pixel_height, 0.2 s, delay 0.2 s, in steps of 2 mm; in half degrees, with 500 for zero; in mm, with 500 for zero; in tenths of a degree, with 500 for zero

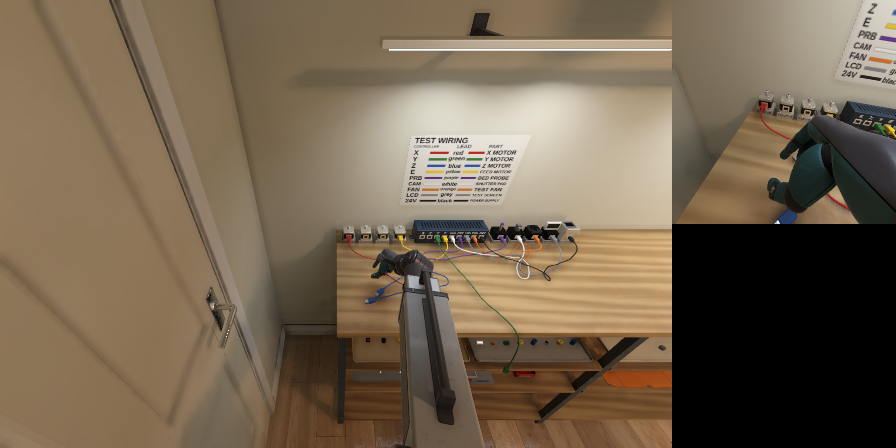R 133 774 691, -48 87 10, 19 -1 98, 14, tips 15 24 122, 15 70 123, 6 36 87, -8 31 78, -18 32 70. Base. Camera 1704, 0 64 77, 100 0 0

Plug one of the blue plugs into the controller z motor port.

R382282461500454501500t500500500i500500500m500500500r500500500l500501501
